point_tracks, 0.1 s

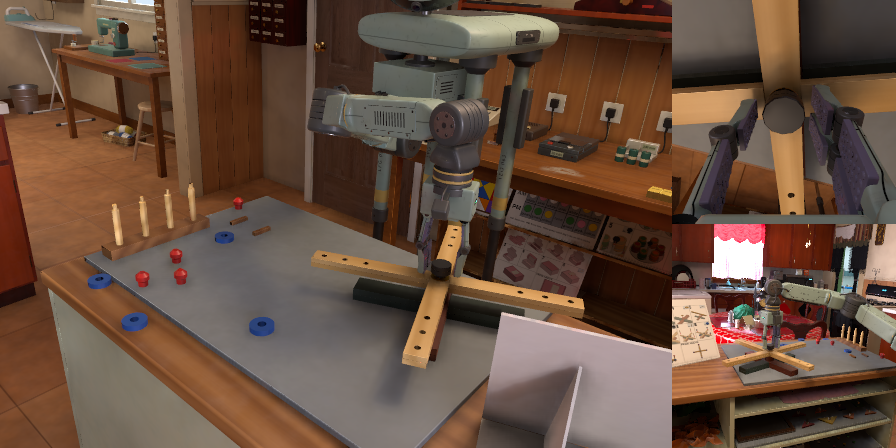R 183 66 960, -3 91 41, -92 -18 34, 47. Base. Camera 556, 4 -91 -41
0: (448.7, 196.8, 0.911)
1: (460.1, 265.5, 0.949)
2: (421.9, 257.4, 0.972)
base: (0.000, 0.000, 0.000)

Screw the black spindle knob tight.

0: (449.2, 196.9, 0.911)
1: (459.9, 261.4, 0.963)
2: (421.9, 261.5, 0.958)
